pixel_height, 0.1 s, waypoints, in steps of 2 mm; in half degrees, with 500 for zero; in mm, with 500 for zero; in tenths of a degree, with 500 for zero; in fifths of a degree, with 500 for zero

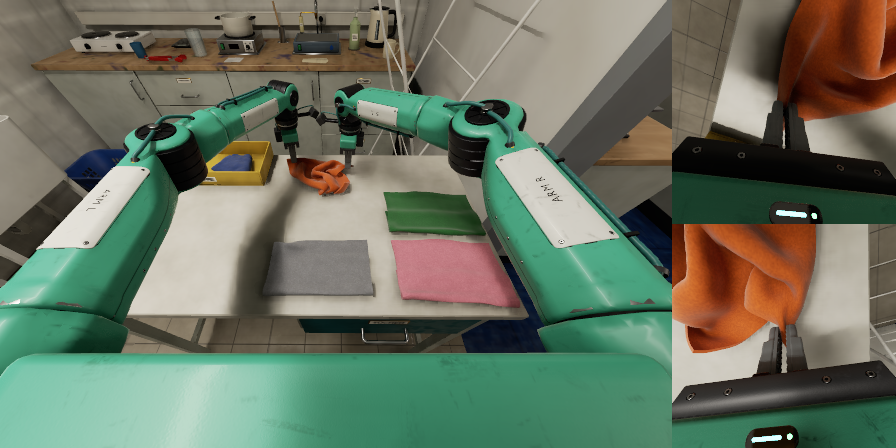R 42 483 647, 0 100 1, 13 -1 99, 7. L -151 485 678, 1 100 -1, 25 -1 -97, 4. Base. Head 0 52. Camera 1387, 0 79 62, 100 0 0

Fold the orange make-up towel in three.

R348154474500501500501 L289149473501500500496 B500500500 E505500
